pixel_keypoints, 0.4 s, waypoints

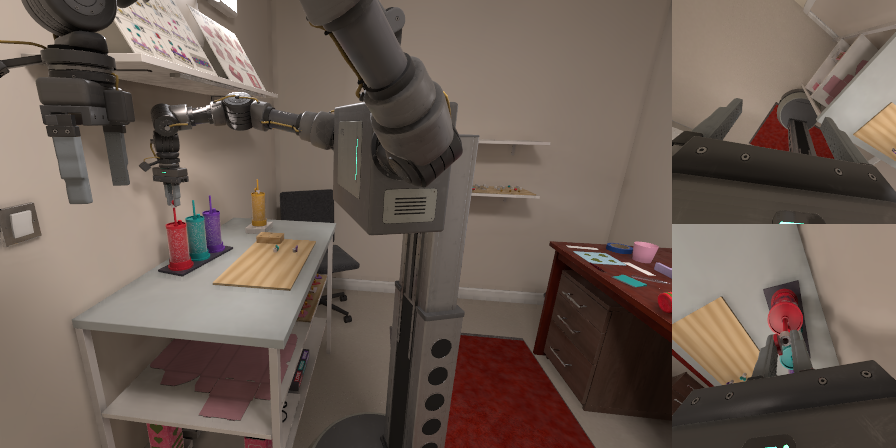R -570 -77 1180, -2 96 29, -95 -11 31, 19. L -301 -52 433, -2 96 28, -22 -28 93, 110. Base. Camera 1380, 2 -96 -28

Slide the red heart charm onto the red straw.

R336434511341484513338483508 L250290501 B500500500
